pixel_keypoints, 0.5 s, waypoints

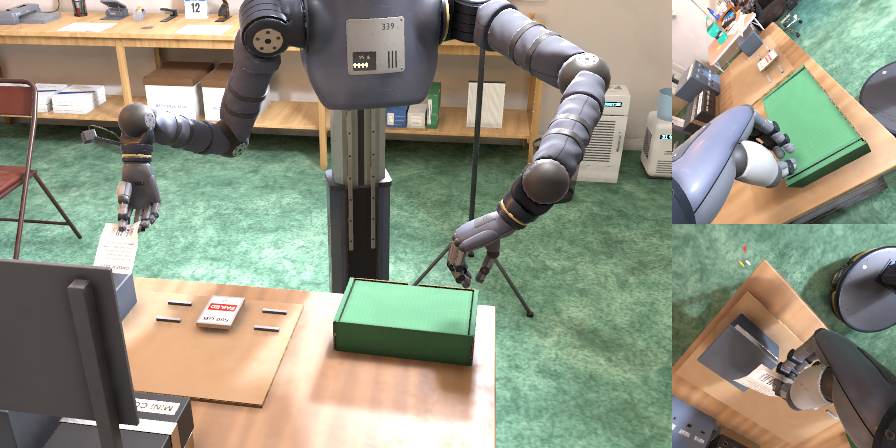R -426 9 1498, -5 82 -57, 5 58 82, 0, tips 15 40 124, 21 50 125, 4 53 124, -12 47 122, -28 49 109. L 244 91 1328, 2 89 45, 98 8 -20, 6, tips 15 -36 124, 21 -57 126, 4 -58 126, -12 -58 122, -28 -60 109. Camera 836, -2 -89 -45

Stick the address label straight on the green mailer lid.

R350451467369513470368525473t501509497i499495498m500498499r500501500l500501500 L640484500i500500500m500500500r500499500l500500500
